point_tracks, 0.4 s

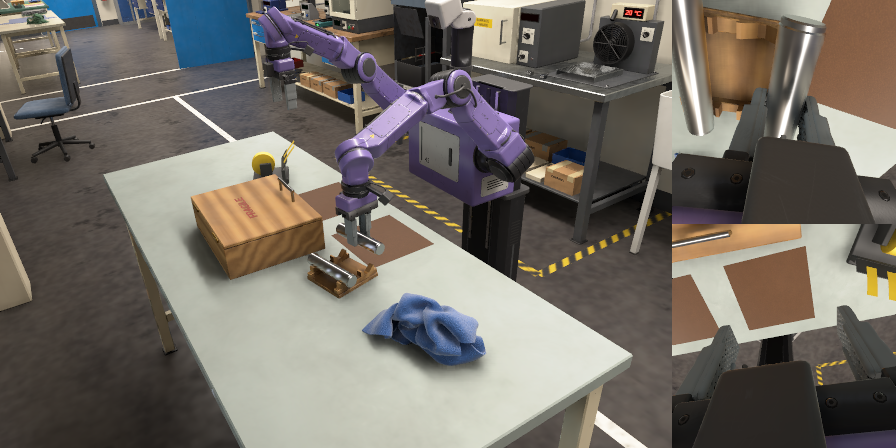R -149 -355 1553, 7 87 49, -47 -40 79, 94. L 56 32 1330, 7 87 48, 77 -36 54, 32. Base. Camera 1644, -8 -87 -48
0: (278.2, 57.6, 1.494)
1: (291.5, 104.4, 1.508)
2: (275.8, 95.8, 1.598)
10: (355.2, 192.4, 1.273)
11: (365.5, 232.2, 1.344)
12: (349.8, 240.0, 1.316)
base: (0.000, 0.000, 0.000)

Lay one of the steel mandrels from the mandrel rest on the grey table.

0: (278.5, 57.3, 1.495)
1: (291.8, 104.1, 1.508)
2: (276.1, 95.6, 1.598)
10: (370.0, 182.1, 1.304)
11: (378.0, 222.4, 1.372)
12: (365.3, 228.0, 1.351)
